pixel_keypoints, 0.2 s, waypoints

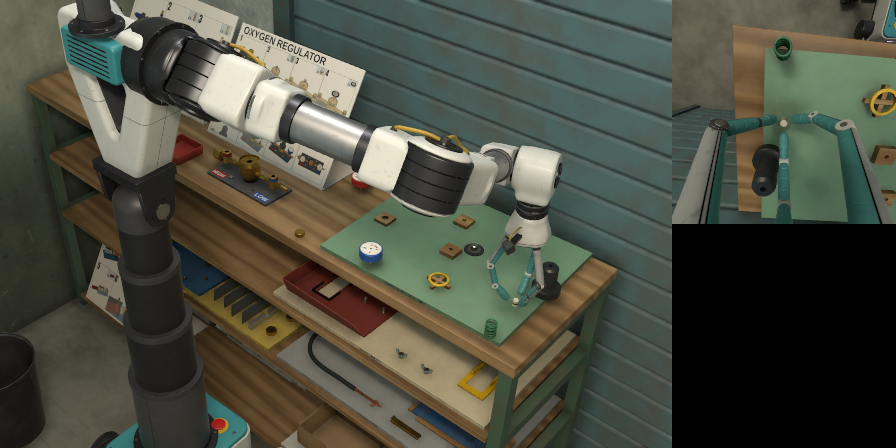R 357 141 1651, 0 81 59, -39 -54 74, 26, tips 0 -19 199, 17 10 199, -17 9 199. Base. Camera 1971, 1 -81 -59

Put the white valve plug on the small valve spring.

R686539504684620504671599504i500500500m500500500 B500500500
